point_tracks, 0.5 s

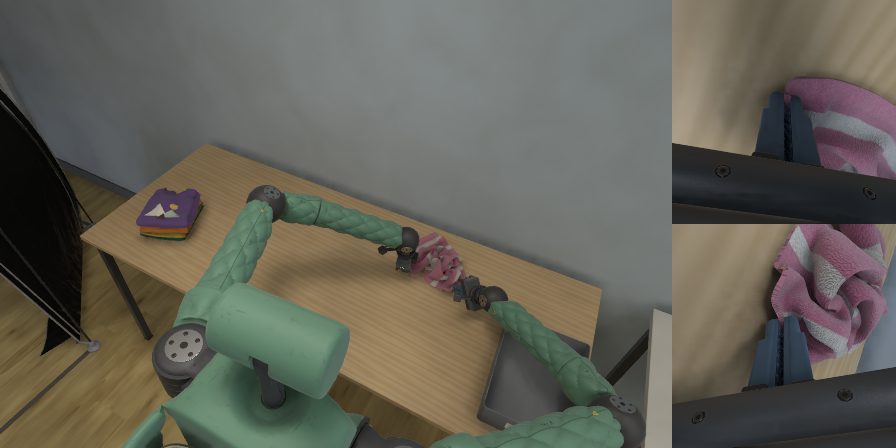R 439 235 1642, -31 -4 95, -25 -96 -12, 3. L 261 168 1718, 9 55 83, 31 -81 50, 3. Base. Camera 1332, 1 -72 -70
0: (475.9, 293.7, 1.528)
1: (456.5, 290.5, 1.643)
2: (455.2, 284.7, 1.640)
10: (404.7, 251.4, 1.618)
11: (404.3, 264.6, 1.724)
12: (402.9, 269.8, 1.712)
base: (0.000, 0.000, 0.000)

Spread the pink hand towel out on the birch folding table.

0: (477.2, 288.0, 1.506)
1: (457.9, 286.6, 1.621)
2: (456.8, 281.2, 1.620)
10: (404.1, 245.9, 1.601)
11: (403.6, 260.2, 1.705)
12: (402.3, 264.8, 1.695)
